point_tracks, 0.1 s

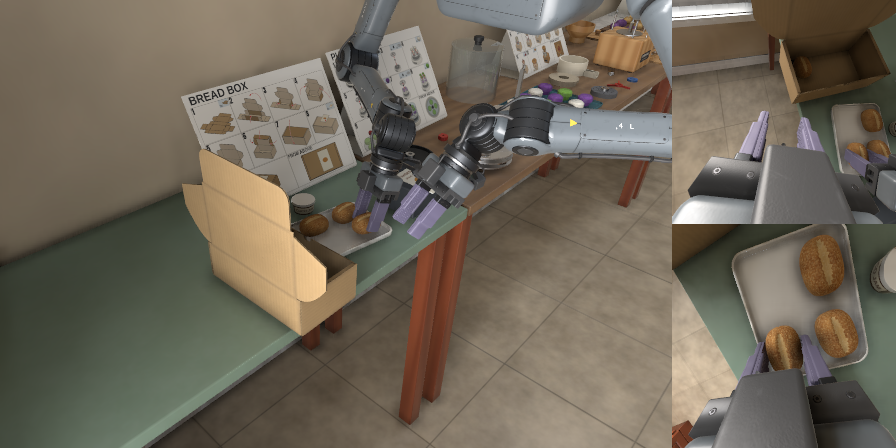R 68 -9 1242, -28 88 40, -51 -48 71, 47. L 131 -2 993, -60 78 20, -41 -51 76, 43. Camera 1520, 1 -83 -56
0: (381.9, 170.1, 1.194)
1: (373.7, 226.4, 1.218)
2: (357.2, 212.0, 1.266)
10: (451.1, 168.6, 0.969)
11: (399.5, 213.2, 1.017)
12: (417.4, 231.0, 0.969)

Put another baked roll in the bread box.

0: (383.0, 155.4, 1.173)
1: (373.9, 212.6, 1.198)
2: (357.8, 198.9, 1.244)
10: (451.0, 168.5, 0.969)
11: (399.4, 213.2, 1.016)
12: (417.2, 231.0, 0.969)
